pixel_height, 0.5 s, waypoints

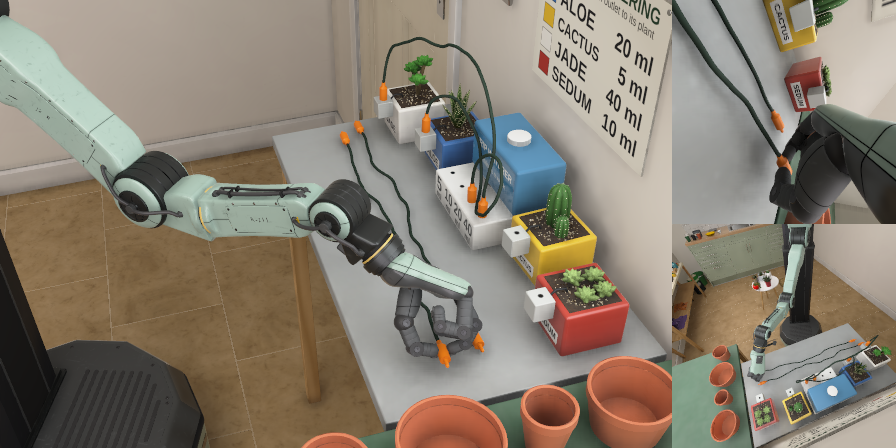R 112 883 821, 10 79 -60, 99 0 16, 2, tips 22 39 128, 24 69 131, 8 52 78, -13 50 70. Camera 907, -3 61 79, 100 5 0

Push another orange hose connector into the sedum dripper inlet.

R445354029502503498498t501509496i502491495m500502498r499503498
